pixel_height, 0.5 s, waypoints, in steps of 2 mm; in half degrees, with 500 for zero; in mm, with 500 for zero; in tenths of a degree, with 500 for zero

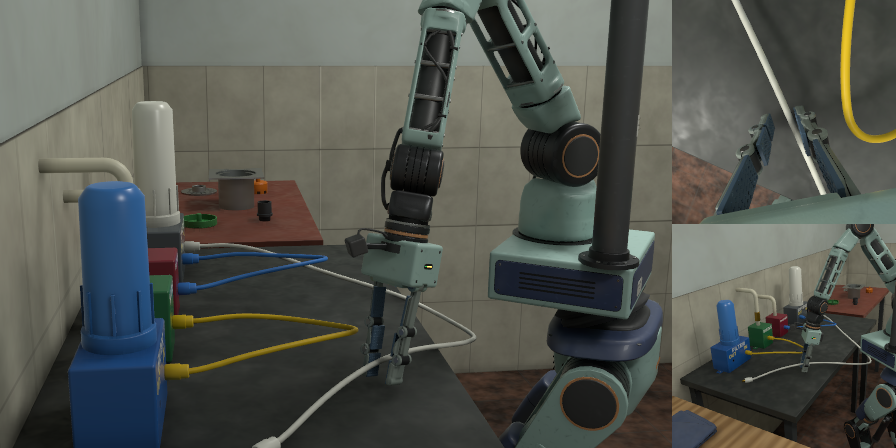R 70 471 1123, -16 97 -17, -72 0 70, 32. Base. Camera 1345, 0 23 97, 100 -1 0

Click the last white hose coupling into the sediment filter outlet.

R362340463494497505500 B500500500
